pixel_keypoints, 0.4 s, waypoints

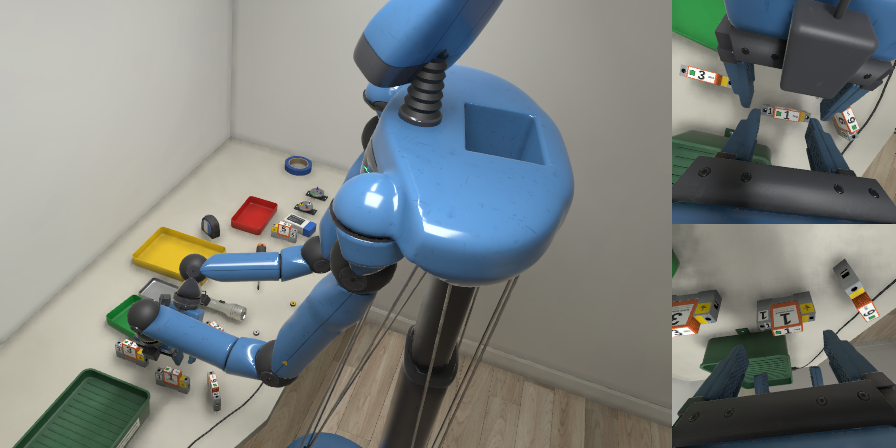R -415 327 1555, -26 96 8, 95 27 -15, 94. L -423 326 1517, -2 56 83, 95 26 -15, 57. Base. Camera 2158, 12 -79 -60

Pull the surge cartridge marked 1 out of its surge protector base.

R351643517320699516360719516 L326680523350714522323701522
